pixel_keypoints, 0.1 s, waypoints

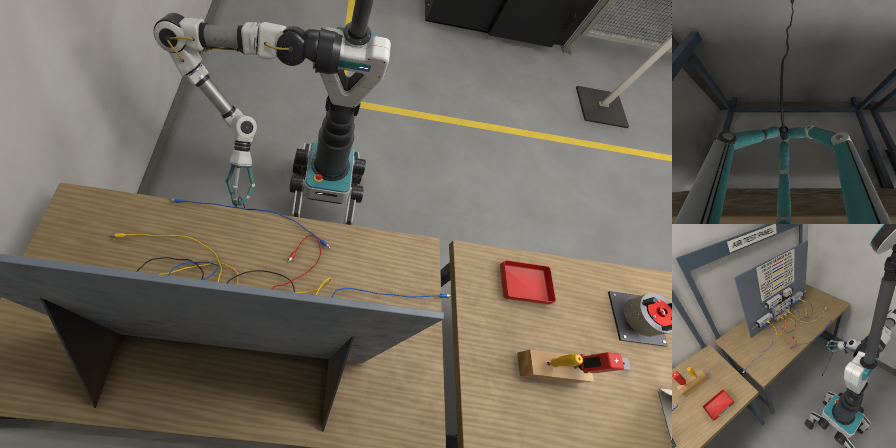R -384 -84 1459, -16 95 28, 87 27 -41, 14, tips 0 -12 201, 9 7 198, -14 8 200. Base. Camera 1964, 13 -44 -89

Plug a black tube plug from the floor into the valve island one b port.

R403417488399462488402464491t500507497i494491497m500499500 B500500500
